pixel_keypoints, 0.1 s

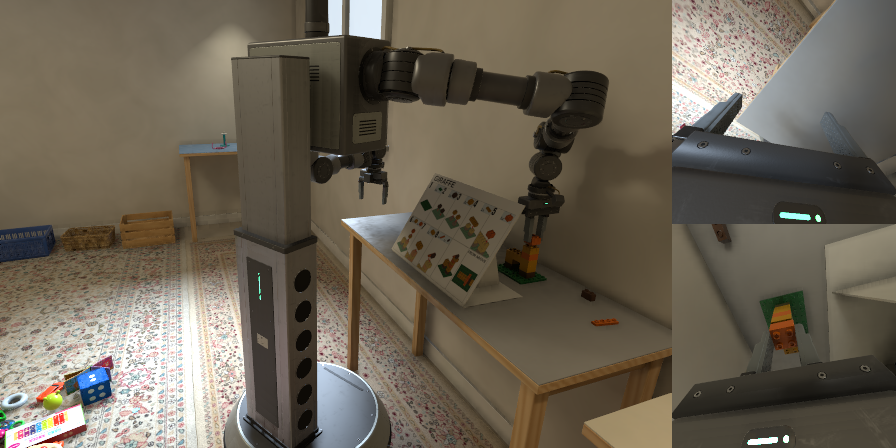R 573 38 1220, -1 95 31, -95 9 -30, 30. L 155 -107 1780, -1 95 32, 75 22 -62, 110. Base. Camera 551, 1 -95 -32

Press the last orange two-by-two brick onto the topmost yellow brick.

R701458500698517496692518504 L536419500 B500500500
